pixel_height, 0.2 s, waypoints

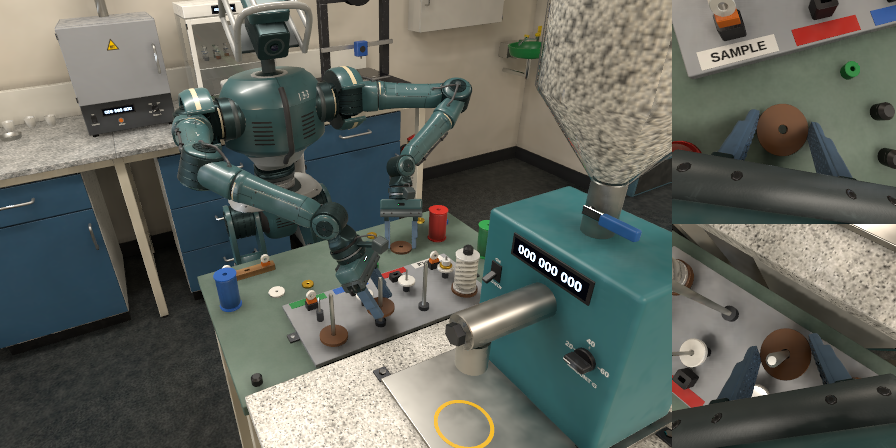R 61 639 780, 47 87 -17, -35 0 -94, 58. L 140 692 1087, -4 87 -50, -100 0 9, 58. Base. Camera 709, -3 50 87, 100 5 0

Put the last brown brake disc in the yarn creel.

R380310045500501500491 L400243016501500501490 B500500500
